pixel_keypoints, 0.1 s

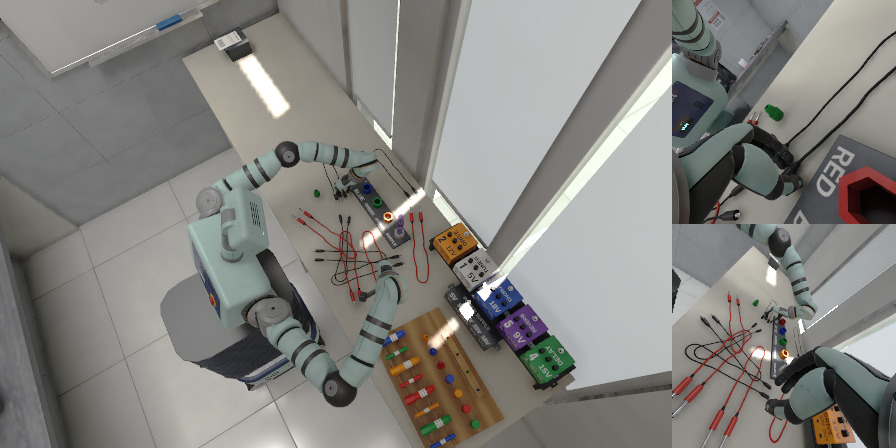R 146 163 1345, 8 42 90, -2 -91 42, 18, tips 12 24 104, 18 55 105, 3 55 105. L 31 -126 1715, 8 42 90, 95 -31 6, 18, tips 12 -24 104, 18 -55 105, 4 -55 105. Base. Camera 1509, -8 -42 -90

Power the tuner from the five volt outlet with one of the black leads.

R547557500546588499545566502t500500499i500500500m500501500 L505427500510450500503453500t500495500i500504500m500504500
